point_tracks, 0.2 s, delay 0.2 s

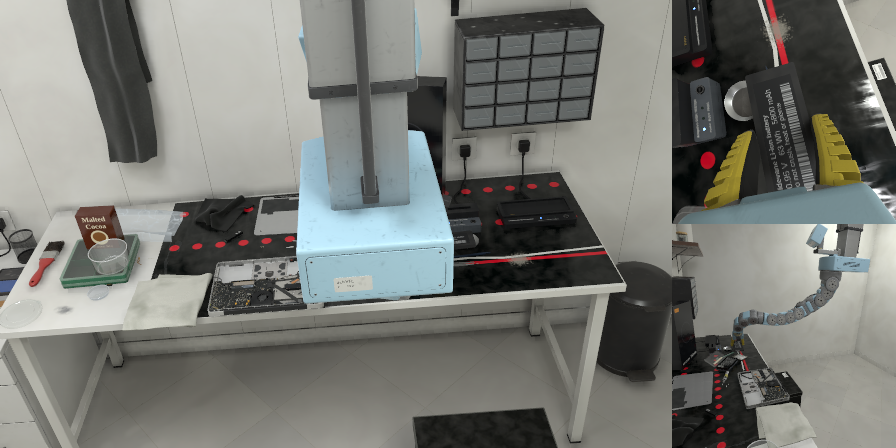R 314 48 1969, 57 67 48, 2 57 -82, 65. Base. Camera 1259, -8 -82 -57
0: (421.6, 211.9, 1.911)
1: (440.3, 231.1, 2.004)
2: (444.8, 248.3, 1.934)
base: (0.000, 0.000, 0.000)

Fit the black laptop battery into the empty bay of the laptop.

0: (421.1, 211.7, 1.911)
1: (440.0, 232.0, 1.999)
2: (443.9, 247.0, 1.938)
base: (0.000, 0.046, 0.000)
